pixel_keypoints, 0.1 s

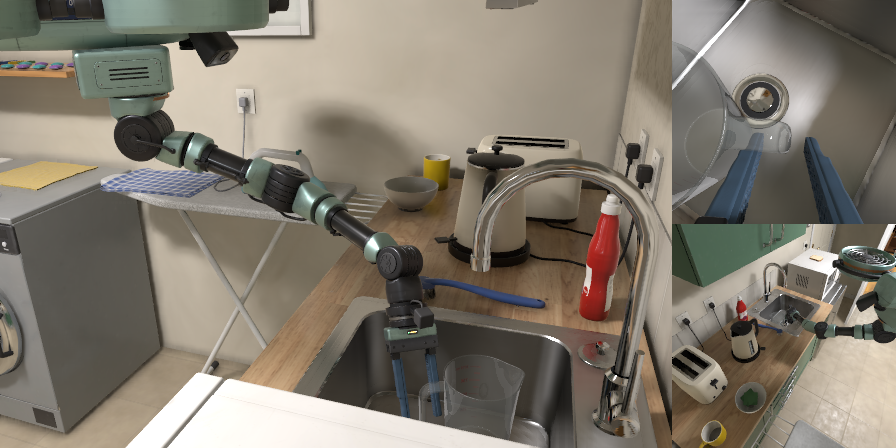R 139 304 913, 13 98 -13, -99 11 -11, 40. Camera 1447, -2 -93 -37

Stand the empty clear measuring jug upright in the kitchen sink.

R568625497595731506560738506
